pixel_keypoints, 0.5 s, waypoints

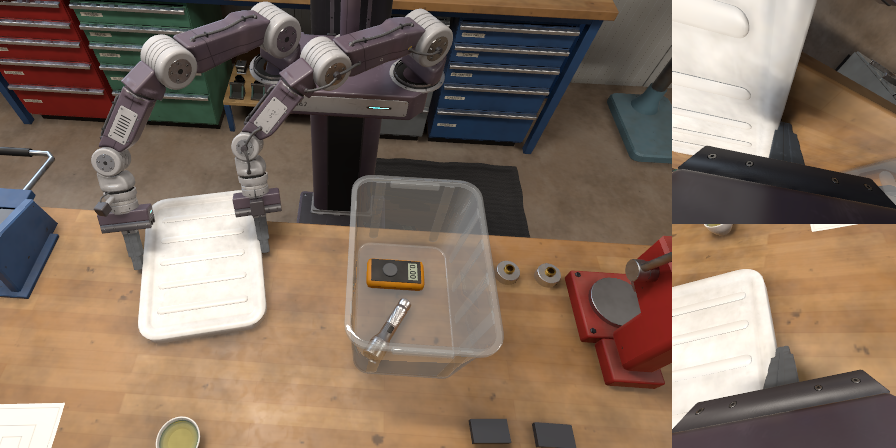R -486 97 1102, 7 93 37, -99 12 -11, 0. L -180 57 1136, 9 92 38, 98 -14 11, 0. Camera 993, 2 -57 -82

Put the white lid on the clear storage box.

R283456434302529437292530437 L419435429430506432422508432
